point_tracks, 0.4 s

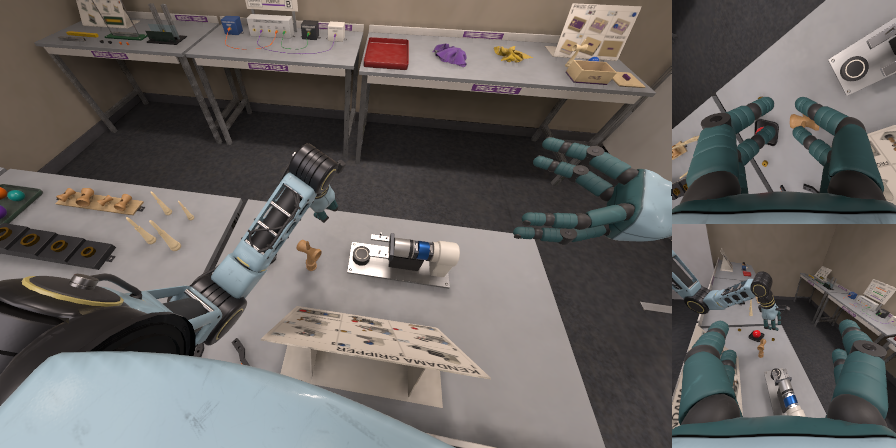R 283 -50 355, -84 -29 46, 47 -82 33, 112, tips 19 -66 131, 19 66 131, -19 66 131, -19 -66 131. L -51 -50 672, -5 22 97, 72 68 -12, 21, tips 19 19 130, 19 -18 129, -19 -18 130, -19 18 129. Base. Camera 1608, 0 -59 -81
0: (662.3, 210.4, 0.300)
1: (528.8, 226.2, 0.333)
2: (547.9, 152.6, 0.377)
3: (0.019, -0.066, 0.131)
4: (0.019, 0.066, 0.131)
5: (-0.019, 0.066, 0.131)
6: (-0.019, -0.066, 0.131)
10: (314.2, 187.8, 0.555)
11: (321.1, 209.1, 0.670)
12: (310.1, 198.7, 0.674)
13: (0.019, 0.019, 0.130)
14: (0.019, -0.018, 0.129)
15: (-0.019, -0.018, 0.130)
16: (-0.019, 0.018, 0.129)
base: (0.000, 0.000, 0.000)

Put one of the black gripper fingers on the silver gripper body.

0: (662.4, 210.4, 0.300)
1: (528.7, 226.2, 0.333)
2: (548.0, 152.6, 0.377)
10: (279.9, 238.6, 0.558)
11: (297.8, 250.4, 0.672)
12: (279.8, 244.0, 0.676)
13: (0.019, 0.024, 0.132)
14: (0.019, -0.023, 0.131)
15: (-0.019, -0.023, 0.132)
16: (-0.019, 0.023, 0.131)
